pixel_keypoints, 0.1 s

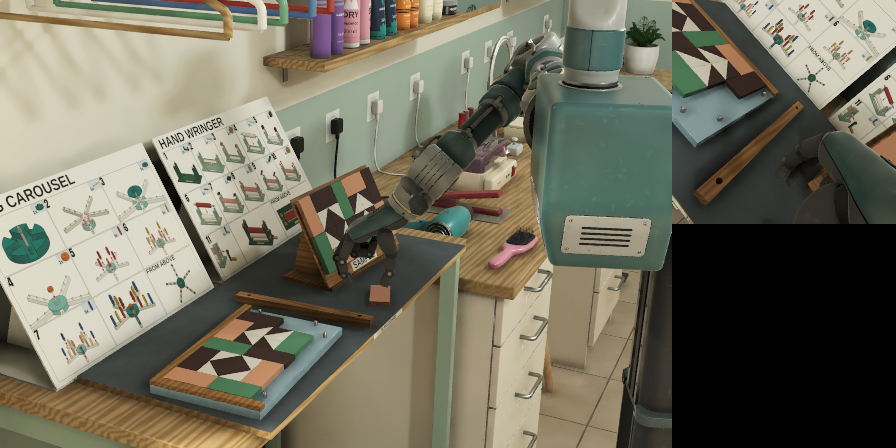R 53 93 1664, -3 94 34, -99 -8 12, 47, tips 15 16 125, 23 78 126, 6 78 126, -10 40 66, -21 39 60. Base. Camera 1609, 1 -94 -34

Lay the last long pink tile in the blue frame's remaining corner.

R544473524561571524520567522t500500500i500500500m500500500r500500500l500500500 B500500500
